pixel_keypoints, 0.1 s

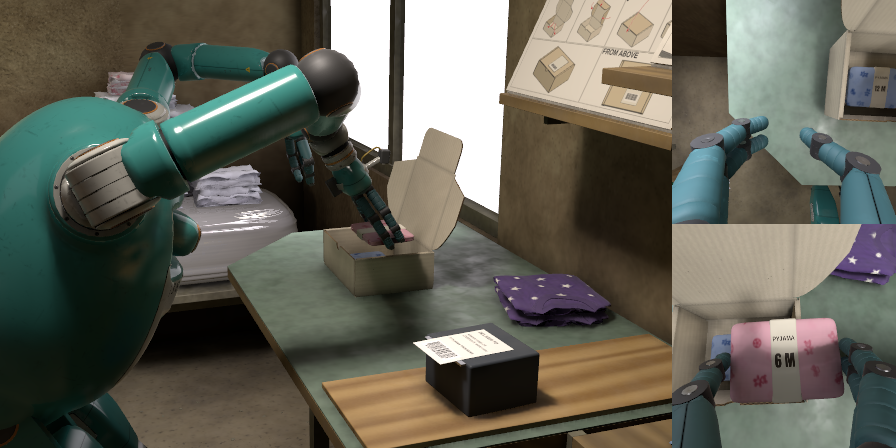R 82 7 1615, 47 80 38, 29 26 -92, 119, tips 0 -67 147, 12 68 148, -12 70 147. L -63 -103 1846, 21 92 32, 29 26 -92, 34, tips 0 26 145, 12 -25 147, -12 -25 147. Base. Camera 571, 0 -96 -27

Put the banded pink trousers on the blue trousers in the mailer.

R506422525526487520547512530t500507502i500492502m500498500 L457346500473431498466423501t500501500i500499500m500499500
